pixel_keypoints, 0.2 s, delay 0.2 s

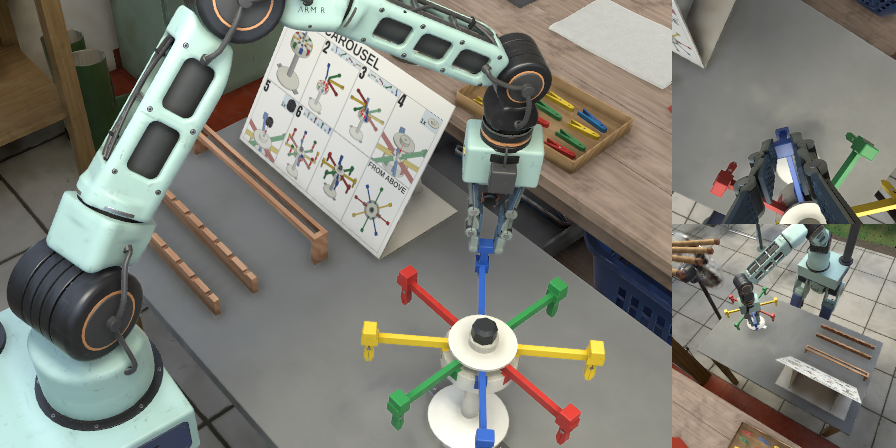R 209 18 1286, -1 71 71, 99 8 -7, 20. Base. Camera 1152, 0 -70 -71

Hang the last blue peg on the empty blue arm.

R659441513640535512654537513 B500500500
